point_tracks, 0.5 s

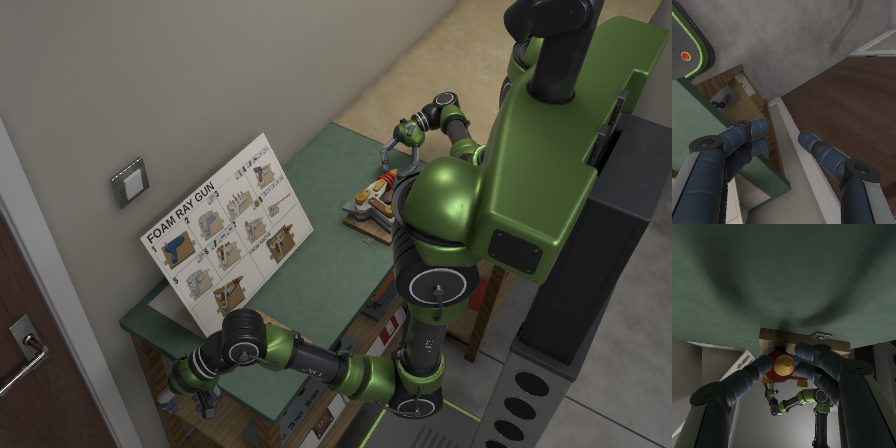R 163 -148 1831, -39 91 -10, 92 39 -7, 24, tips 0 -21 145, 12 20 147, -12 21 147. L -283 341 1236, -28 63 72, -89 11 -45, 30, tips 0 24 146, 12 -24 146, -12 -23 146. Base. Camera 1281, 3 -68 -73
0: (409.3, 131.8, 1.843)
1: (385.8, 167.3, 1.833)
2: (400.3, 173.3, 1.830)
3: (0.000, -0.021, 0.145)
4: (0.012, 0.020, 0.147)
5: (-0.012, 0.021, 0.147)
10: (193.7, 373.6, 1.150)
11: (172.2, 406.3, 1.225)
12: (198.5, 400.0, 1.248)
13: (0.000, 0.024, 0.146)
14: (0.012, -0.024, 0.146)
15: (-0.012, -0.023, 0.146)
base: (0.000, 0.000, 0.000)

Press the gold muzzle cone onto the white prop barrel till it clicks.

0: (410.3, 131.8, 1.846)
1: (386.8, 167.1, 1.834)
2: (400.6, 172.9, 1.831)
3: (0.000, -0.019, 0.145)
4: (0.012, 0.018, 0.147)
5: (-0.012, 0.018, 0.147)
10: (193.7, 373.6, 1.150)
11: (172.3, 406.3, 1.225)
12: (198.7, 400.0, 1.247)
14: (0.012, -0.024, 0.147)
